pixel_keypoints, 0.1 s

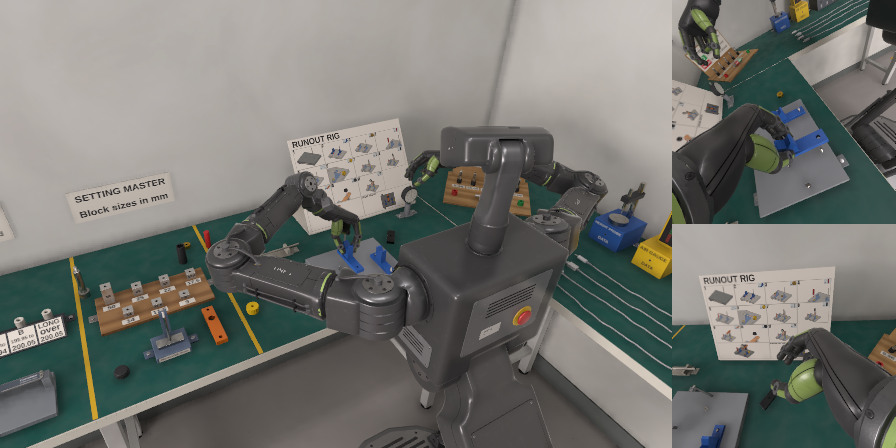R 230 -134 1399, -64 71 29, -25 -55 80, 32, tips 15 23 124, 24 70 126, 6 70 125, -10 40 66, -21 39 60. L 31 65 1260, 10 93 36, -88 25 -41, 11, tips 15 -34 124, 24 -60 125, 6 -60 125, -10 -42 56, -22 -42 51. Base. Camera 882, 2 -82 -57

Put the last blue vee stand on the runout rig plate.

R602386499577437502571427497t500500500i499500500m500500500r500500499l499500500 L505472500506537502513533498t501486496i499506498m500508497r500500500l500500500 B500500500
